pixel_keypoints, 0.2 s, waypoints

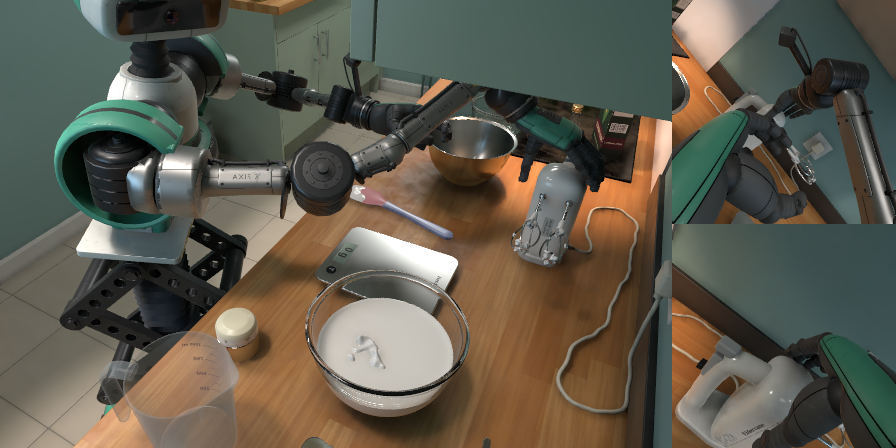R 384 -81 881, 19 84 50, 87 9 -48, 96, tips 15 -9 124, 21 106 124, 4 107 125, -13 106 121, -28 103 103. L 158 -156 896, 26 59 -77, -97 16 -20, 52, tips 15 -13 124, 24 -80 126, 7 -80 126, -10 -40 66, -21 -39 60. Base. Camera 632, 0 -80 -61

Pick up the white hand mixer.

R722335501685430501757435500t500500500i500500500m500499500r501497500l500500500 L564325500568370499608363501t500500500i500500500m500500500r500501499l501500499 B500500500
